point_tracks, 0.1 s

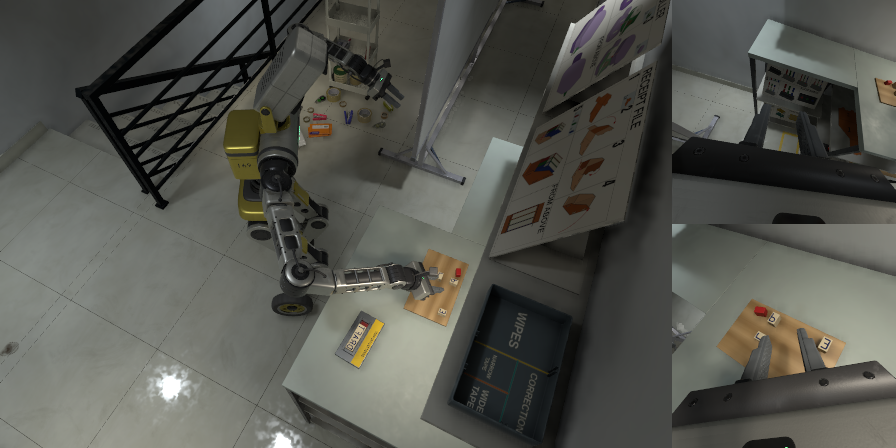R 323 191 1428, 74 18 65, 25 82 -52, 36. L 238 -468 1695, 78 54 31, -37 80 -47, 36. Base. Camera 1439, -3 -52 -85
0: (412.5, 278.8, 1.350)
1: (432.6, 275.0, 1.442)
2: (439.1, 290.4, 1.413)
10: (373.8, 79.6, 1.657)
11: (395.4, 104.8, 1.681)
12: (399.8, 95.0, 1.708)
base: (0.000, 0.000, 0.000)

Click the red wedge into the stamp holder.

0: (419.0, 269.8, 1.377)
1: (439.9, 269.6, 1.465)
2: (444.4, 285.1, 1.436)
10: (373.8, 79.6, 1.658)
11: (395.4, 104.9, 1.682)
12: (399.8, 95.0, 1.708)
